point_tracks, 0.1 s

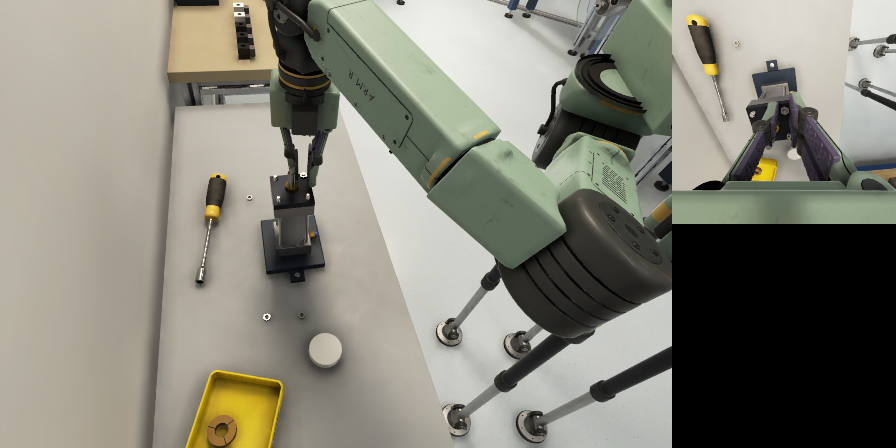R -50 -84 601, -8 62 78, 100 1 9, 14. Base. Camera 584, 8 -62 -78
0: (303.6, 98.6, 0.508)
1: (290.8, 167.0, 0.600)
2: (313.2, 167.6, 0.603)
base: (0.000, 0.000, 0.000)

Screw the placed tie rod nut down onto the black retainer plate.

0: (304.8, 98.8, 0.508)
1: (292.3, 171.0, 0.595)
2: (313.2, 164.2, 0.608)
